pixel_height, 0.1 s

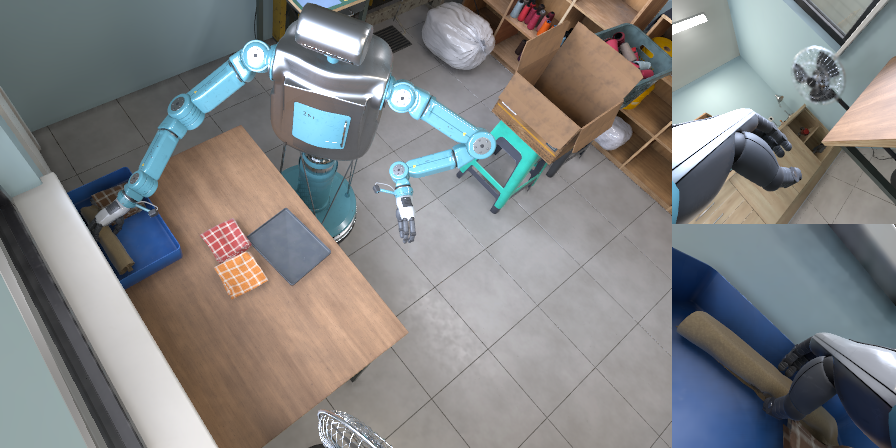R -564 1473 724, -30 93 -23, -73 -38 -57, 45, tips 15 17 124, 21 77 125, 4 77 125. L 423 1391 741, 12 77 -63, -14 64 75, 28, tips 15 -25 125, 21 -68 125, 4 -68 125. Base. Camera 1505, 12 87 48, 99 -13 0

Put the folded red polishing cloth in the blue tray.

R105233033500500500501t500500500i500500500m500501500 L403236114500500500501t500501500i500500500m500500500 B500500500
